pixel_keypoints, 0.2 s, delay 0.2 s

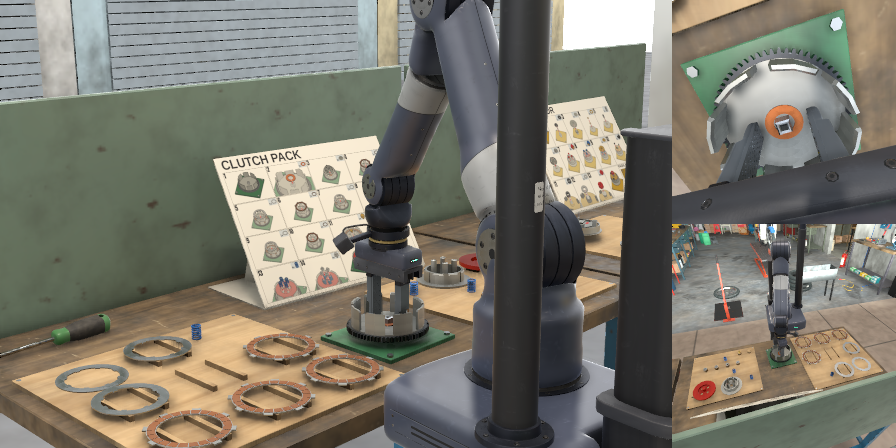R 86 151 1594, 1 97 26, -70 -18 69, 47. Base. Camera 1422, -2 -97 -23

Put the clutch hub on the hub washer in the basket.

R555489506578604497531582514 B500500500
